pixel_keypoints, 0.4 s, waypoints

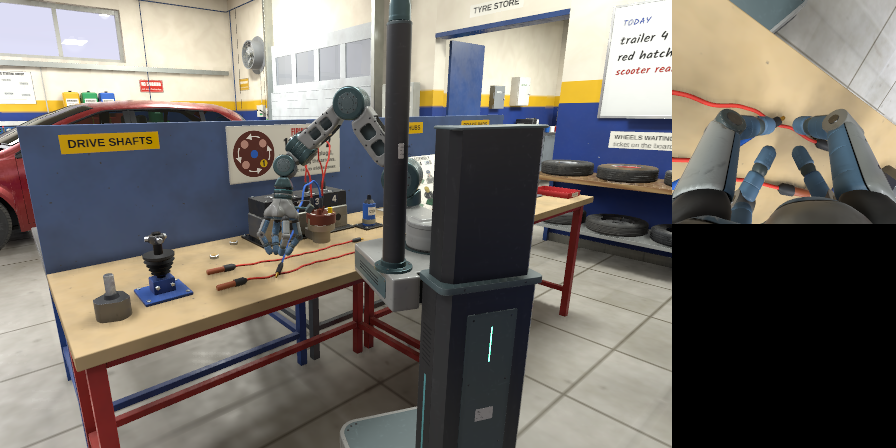R -178 81 1312, -7 100 -4, -91 -8 -40, 37, tips 0 -28 157, 28 0 157, 0 28 157, -29 0 158. Base. Camera 500, -1 -97 -26

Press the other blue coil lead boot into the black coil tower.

R444489498450547504433546500t500500500i500500500m500500500r500500499 B500500500
